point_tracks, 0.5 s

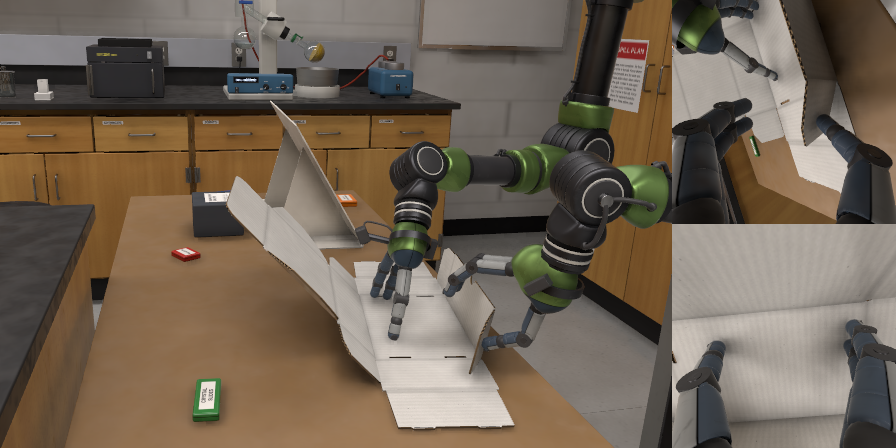R 85 139 1085, -24 93 29, -6 -31 95, 126, tips 0 -76 145, 12 74 147, -12 75 146. L 189 123 911, -67 48 58, 52 85 -10, 71, tips 0 45 146, 12 -43 147, -12 -43 147. Base. Camera 464, 3 -96 -29
0: (407.0, 240.9, 1.051)
1: (393.4, 329.0, 1.016)
2: (381.1, 290.0, 1.155)
3: (0.000, -0.076, 0.145)
4: (0.012, 0.074, 0.147)
5: (-0.012, 0.075, 0.146)
10: (547.1, 274.7, 0.842)
11: (490.8, 341.0, 0.906)
12: (454.9, 283.9, 0.915)
13: (0.000, 0.045, 0.146)
14: (0.012, -0.043, 0.147)
15: (-0.012, -0.043, 0.147)
base: (0.000, 0.000, 0.000)

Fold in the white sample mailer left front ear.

0: (407.5, 250.6, 1.058)
1: (394.4, 337.3, 1.026)
2: (381.8, 299.9, 1.157)
3: (0.000, -0.065, 0.150)
5: (-0.012, 0.044, 0.153)
10: (497.3, 290.9, 0.857)
11: (457.9, 330.6, 0.961)
12: (447.6, 269.5, 0.976)
13: (0.000, 0.044, 0.146)
